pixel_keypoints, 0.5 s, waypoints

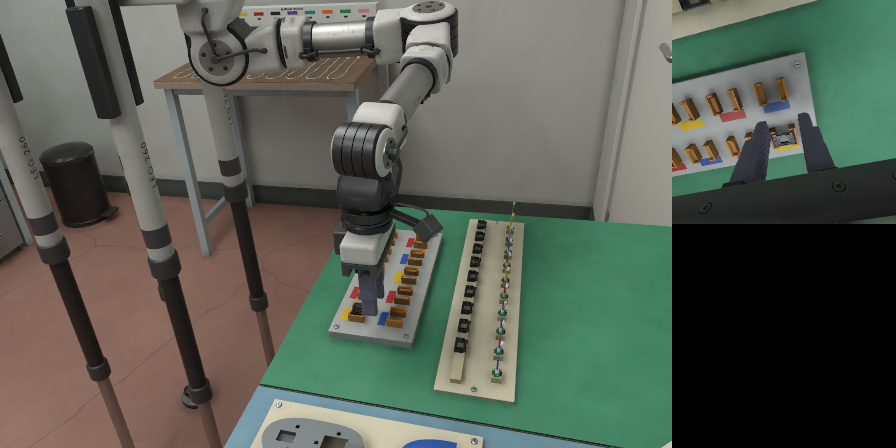R 52 104 806, 9 86 50, -29 50 -82, 29. Base. Camera 1346, -8 -86 -50

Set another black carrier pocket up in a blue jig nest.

R626542423 B500500500
